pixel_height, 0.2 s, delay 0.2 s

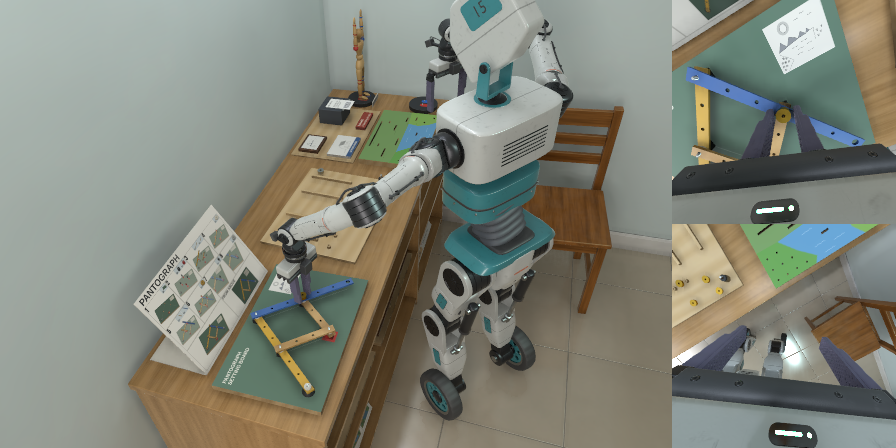R 311 1012 1778, 0 100 0, 84 0 53, 128. L -202 1279 1142, 0 100 0, 59 0 81, 33. Base. Camera 1344, -5 66 75, 100 8 0

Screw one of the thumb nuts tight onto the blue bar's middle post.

R445101331 L301294065500430500488 B500500500
